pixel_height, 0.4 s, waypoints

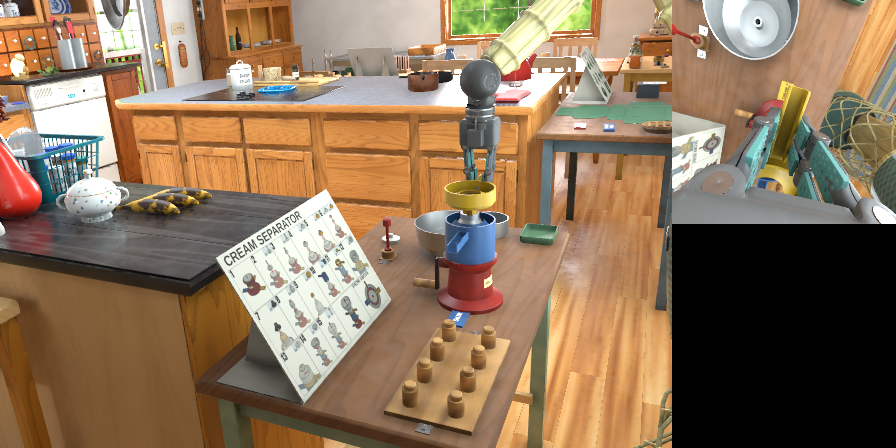R 301 410 1361, 1 100 0, 90 -1 -44, 21. Base. Camera 668, -2 34 94, 100 7 0

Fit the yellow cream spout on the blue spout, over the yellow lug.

R479192233500500501479 B500500500
